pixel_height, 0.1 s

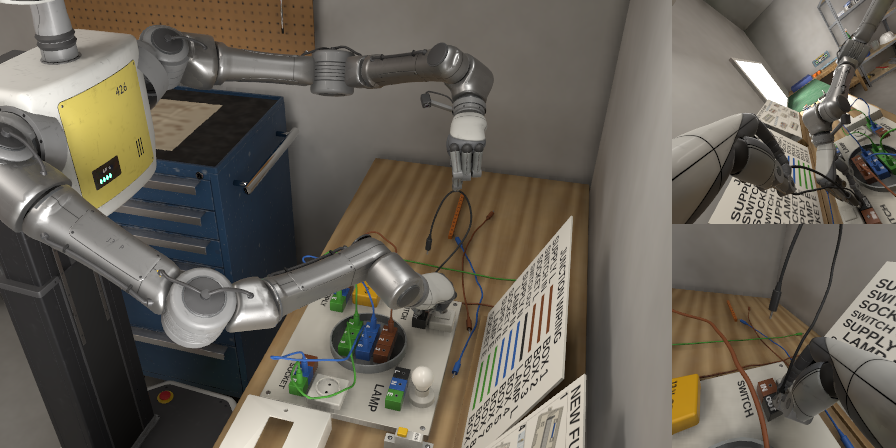R 151 916 1046, -9 93 35, 89 -8 45, 0, tips 17 40 133, 17 61 136, 7 48 67, -11 47 60. L 214 672 1107, -4 94 -34, 13 34 93, 0, tips 19 -46 123, 19 -58 124, 7 -49 67, -11 -47 60. Base. Camera 966, -2 56 83, 100 3 0

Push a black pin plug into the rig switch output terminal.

R421311040499500501500t505539479i509456473m500500500r500499500 L457189294500500500501t502484492i503515491m500500500r500501500
